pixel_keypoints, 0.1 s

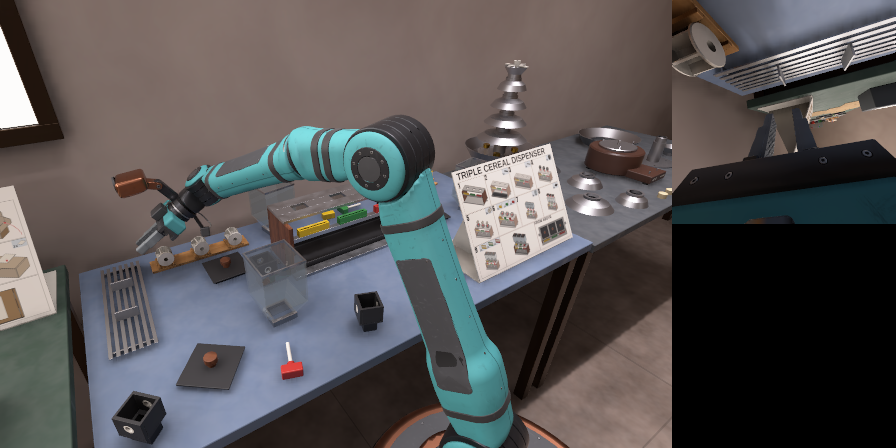R -490 54 1002, -73 68 0, 42 46 -78, 24. Base. Camera 668, -1 -86 -50

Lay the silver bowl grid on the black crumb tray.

R336486506300528496301541497 B500500500
